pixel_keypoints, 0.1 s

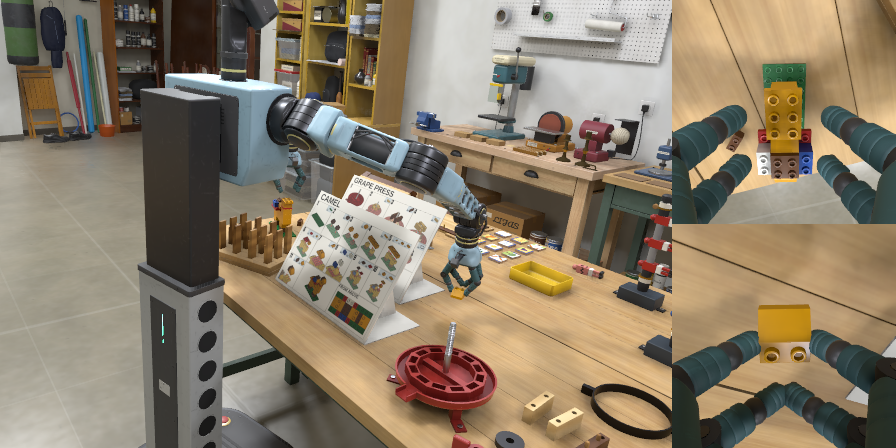R 344 172 1525, 0 90 44, -86 -23 47, 24, tips 19 -20 129, 19 21 131, -19 5 126, -19 -5 125. L -171 -130 1983, -7 94 33, -95 5 -32, 46, tips 19 31 131, 19 -31 131, -19 -30 131, -19 31 131. Base. Camera 1501, 7 -94 -33

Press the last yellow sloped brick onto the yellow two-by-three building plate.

R631485485630548488620544482t500527487i500458474m500476484r500523484 L453384496444433497459433495t500500500i500500500m500500500r500500500 B500500500
